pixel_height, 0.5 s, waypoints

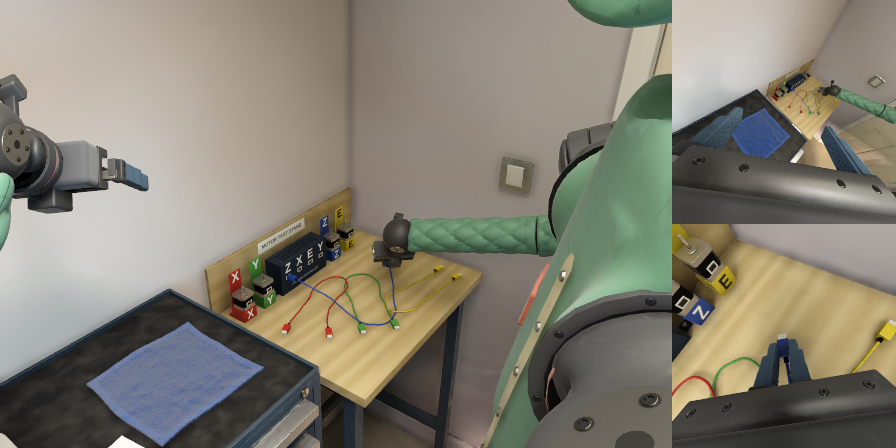R 145 842 1358, -5 77 63, 100 -1 9, 14. L -310 278 637, 8 56 82, 99 -11 -2, 110. Base. Camera 887, -1 47 88, 100 1 0

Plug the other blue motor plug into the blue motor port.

R371246082494460500486 L094186609500500500500 B500500500
